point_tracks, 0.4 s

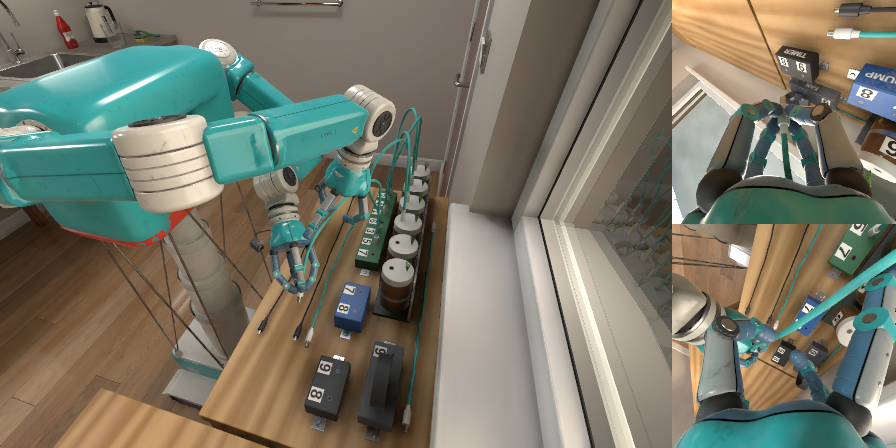R 3 -17 658, -20 72 66, 78 52 -33, 25, tips 0 -20 111, 94 0 110, 0 19 111, -95 0 110. L -68 120 638, 25 95 -17, -23 23 95, 7, tips 0 10 122, 11 0 122, 0 -11 123, -10 0 122. Base. Camera 672, -4 -75 -66
0: (350.9, 163.5, 0.579)
1: (327.8, 208.7, 0.665)
2: (345.8, 220.6, 0.650)
3: (0.000, -0.020, 0.111)
4: (0.094, 0.000, 0.110)
5: (0.000, 0.019, 0.111)
6: (-0.095, 0.000, 0.110)
10: (285.3, 225.6, 0.659)
11: (298.5, 285.8, 0.651)
12: (300.2, 285.1, 0.625)
13: (0.000, 0.010, 0.122)
14: (0.011, 0.000, 0.122)
15: (0.000, -0.011, 0.123)
16: (-0.010, 0.000, 0.122)
base: (0.000, 0.000, 0.000)

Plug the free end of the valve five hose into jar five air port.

0: (350.5, 164.0, 0.575)
1: (327.1, 209.3, 0.662)
2: (345.6, 221.4, 0.647)
4: (0.096, 0.000, 0.108)
5: (0.000, 0.020, 0.111)
6: (-0.096, 0.000, 0.108)
10: (286.0, 224.4, 0.660)
11: (299.7, 284.3, 0.650)
12: (301.0, 283.8, 0.631)
13: (0.000, -0.009, 0.108)
14: (-0.017, 0.000, 0.101)
15: (0.000, 0.019, 0.100)
16: (0.017, 0.000, 0.101)
